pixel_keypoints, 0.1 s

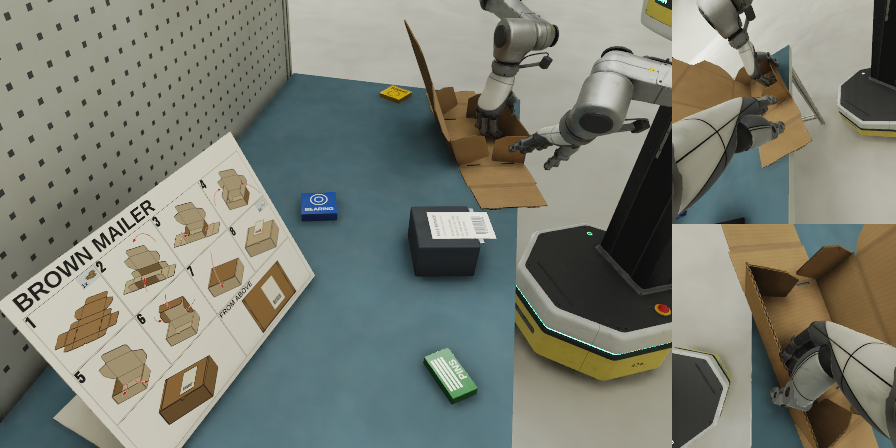R 432 -256 1355, 41 43 80, -66 75 -7, 34, tips 14 22 133, 24 72 134, 6 72 132, -11 76 131. L 430 -87 1048, 1 81 58, 14 57 -81, 52, tips 26 -88 116, 37 -153 107, 6 -160 117, -25 -154 108. Base. Camera 1540, 0 -77 -63

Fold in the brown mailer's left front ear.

R655314506669345505659365506t500508499i500502500m500508503r500500500 L725352501720450498702421503i500500500m500496495r500500500 B500500500
